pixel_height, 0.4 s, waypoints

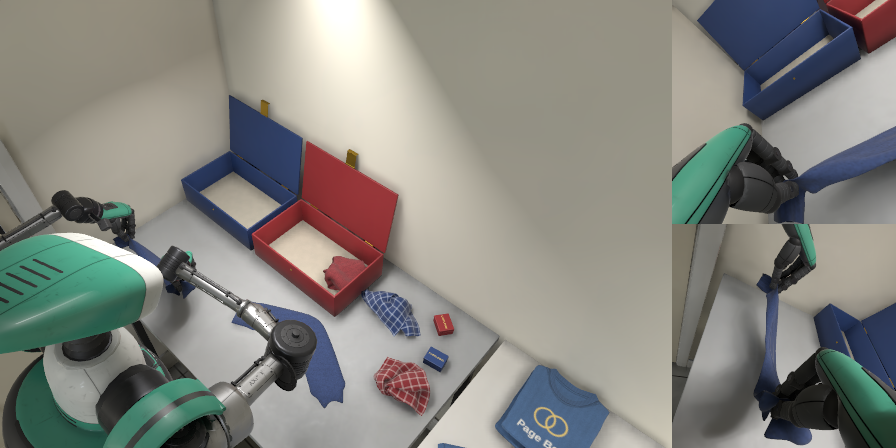R -421 1083 814, 0 100 0, -37 1 93, 0, tips 15 40 126, 23 52 126, 4 52 126, -13 47 122, -28 49 109. L -597 1083 988, -1 100 0, -55 0 -83, 0, tips 16 -37 125, 22 -51 126, 4 -49 127, -12 -47 122, -28 -48 109. Base. Camera 1205, -1 73 69, 100 1 0

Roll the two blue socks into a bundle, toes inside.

R186282135500500500501t503530488i496482493m501491495r500500500l500501500 L135233135500500500500t501478492i498512495m501506497r500500500 B500500500
